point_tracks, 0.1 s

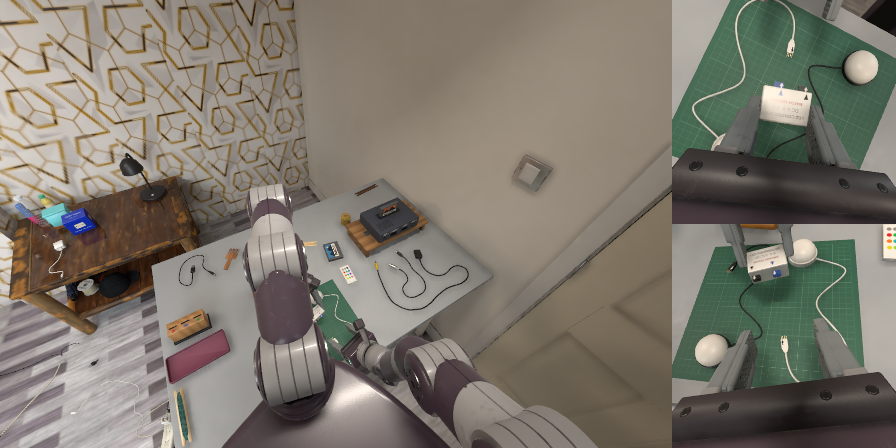R 17 353 841, -53 1 85, 73 -50 47, 63. L -76 288 895, 37 85 38, -70 52 -49, 49. Base. Camera 1729, 0 -69 -73
0: (364.0, 349.8, 0.739)
1: (330.6, 344.3, 0.821)
2: (349.5, 326.1, 0.860)
10: (297.3, 281.4, 0.850)
11: (304.5, 315.9, 0.879)
12: (319.7, 302.1, 0.912)
base: (0.000, 0.000, 0.000)

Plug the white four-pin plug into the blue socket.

0: (362.1, 351.2, 0.749)
1: (331.3, 343.6, 0.835)
2: (346.2, 329.2, 0.866)
10: (292.9, 278.7, 0.841)
11: (304.6, 311.4, 0.874)
12: (315.9, 298.0, 0.907)
